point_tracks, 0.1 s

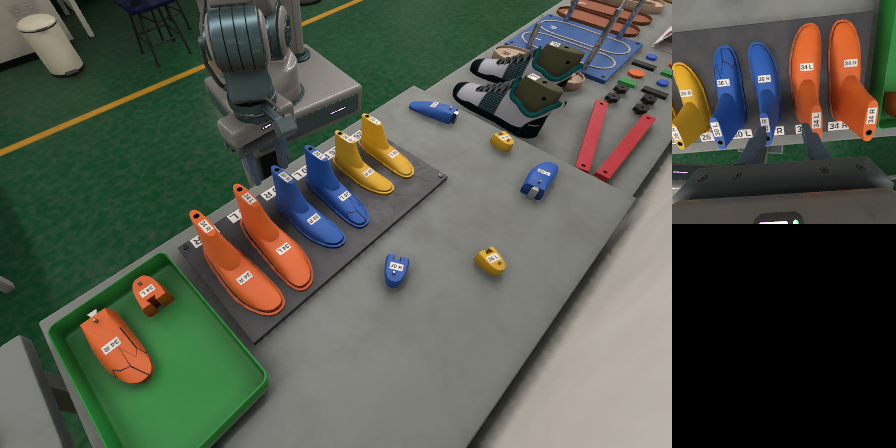R -120 -98 597, 1 59 81, -73 56 -40, 49. Base. Camera 563, -1 -59 -81
0: (254.7, 110.4, 0.500)
1: (283.4, 159.0, 0.611)
2: (252.1, 178.0, 0.583)
base: (0.000, 0.000, 0.000)

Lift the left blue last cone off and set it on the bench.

0: (284.4, 100.0, 0.531)
1: (306.6, 147.7, 0.642)
2: (278.0, 165.4, 0.615)
